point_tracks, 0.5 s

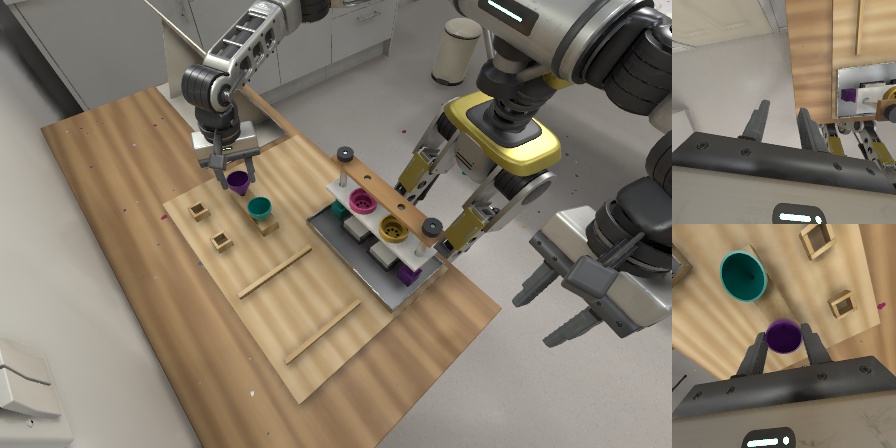R -207 -94 678, -3 56 83, -93 28 -22, 47. L 233 105 366, -14 69 71, -34 -71 62, 40. Base. Camera 1398, 3 -56 -83
0: (222.1, 133.0, 0.579)
1: (252.5, 174.3, 0.685)
2: (220.7, 182.1, 0.671)
10: (621.3, 248.8, 0.281)
11: (521.3, 293.3, 0.385)
12: (560.1, 340.0, 0.348)
base: (0.000, 0.000, 0.000)

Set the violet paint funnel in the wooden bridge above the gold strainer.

0: (234.8, 105.4, 0.504)
1: (265.3, 154.9, 0.614)
2: (232.6, 166.9, 0.593)
10: (621.5, 248.7, 0.281)
11: (521.4, 293.3, 0.385)
12: (560.2, 340.0, 0.348)
